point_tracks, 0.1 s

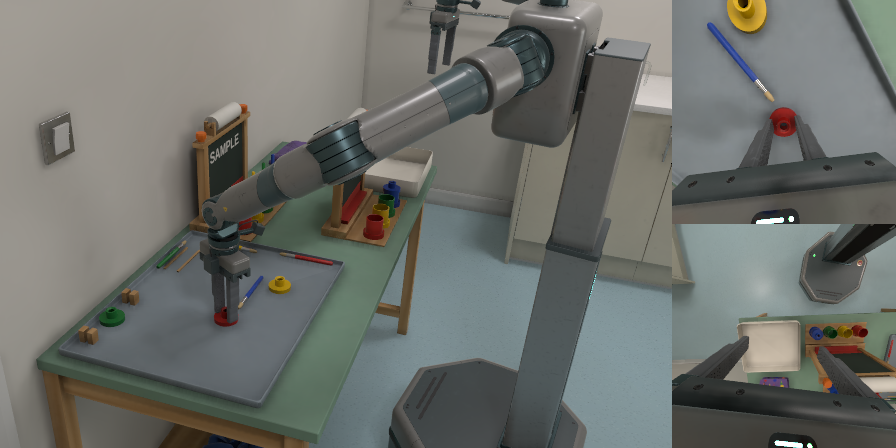R 323 -495 2059, -6 89 46, -46 39 -80, 128. L -252 201 1515, -5 89 46, 69 37 -63, 40. Base. Camera 1671, 6 -89 -46
0: (443.6, 25.0, 2.004)
1: (446.0, 59.9, 2.118)
2: (430.3, 69.1, 2.000)
10: (223.7, 265.8, 1.460)
11: (232.7, 316.5, 1.496)
12: (217.6, 304.9, 1.534)
base: (0.000, 0.000, 0.000)

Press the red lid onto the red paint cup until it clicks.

0: (443.6, 25.0, 2.004)
1: (446.0, 59.9, 2.118)
2: (430.2, 69.1, 2.000)
10: (223.8, 265.7, 1.461)
11: (227.3, 312.5, 1.509)
12: (222.2, 308.7, 1.522)
